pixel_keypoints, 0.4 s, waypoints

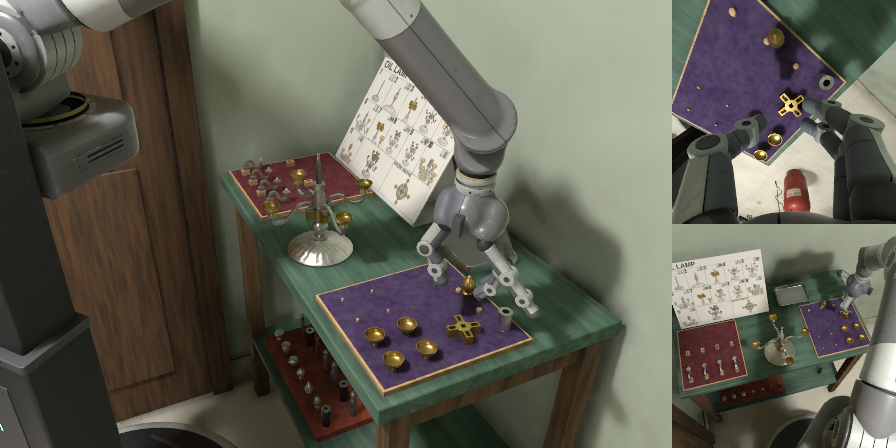R 207 95 1000, 0 85 52, 86 27 -44, 44, tips 0 -35 176, 30 32 178, 0 32 178, -30 125 157. Base. Camera 712, -1 -86 -51

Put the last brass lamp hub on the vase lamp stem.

R638515503614598502646616502t500500500i500500500m500500500r500500500 B500500500
